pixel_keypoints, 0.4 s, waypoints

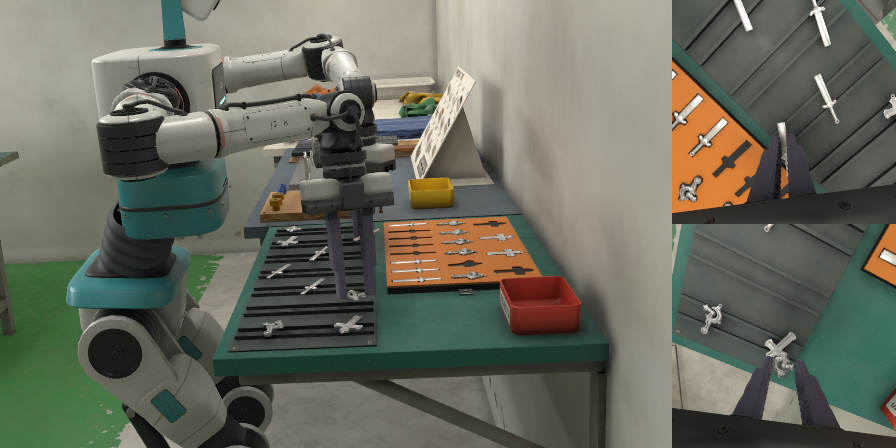R 29 95 1260, 10 99 10, 97 -12 22, 32. L 52 12 1619, 6 96 26, -79 -12 60, 8. Base. Camera 1291, -6 -96 -26

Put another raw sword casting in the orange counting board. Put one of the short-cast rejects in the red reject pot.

R590457499586581492614574495 L542413505543504505548506504 B500500500
